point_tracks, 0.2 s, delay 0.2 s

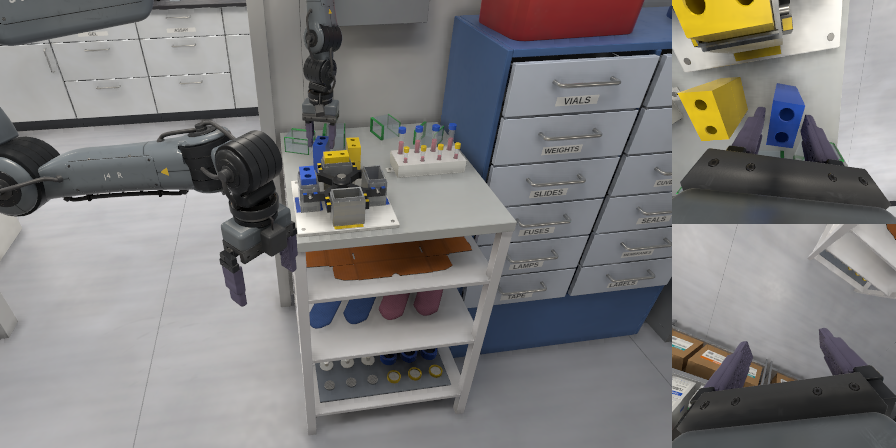R -114 87 736, 1 81 59, 67 -44 60, 94. L -42 -234 1329, 0 81 59, -98 -11 15, 51. Base. Camera 679, -1 -81 -59
0: (255.2, 215.8, 0.665)
1: (234.8, 296.7, 0.702)
2: (289.6, 259.9, 0.770)
10: (319.7, 101.3, 1.258)
11: (308.3, 140.4, 1.334)
12: (332.6, 142.5, 1.324)
base: (0.000, 0.000, 0.000)

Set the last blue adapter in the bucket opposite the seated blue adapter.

0: (255.3, 215.8, 0.665)
1: (234.9, 296.6, 0.702)
2: (289.6, 259.8, 0.770)
10: (319.6, 100.9, 1.258)
11: (317.0, 140.8, 1.330)
12: (323.8, 141.4, 1.327)
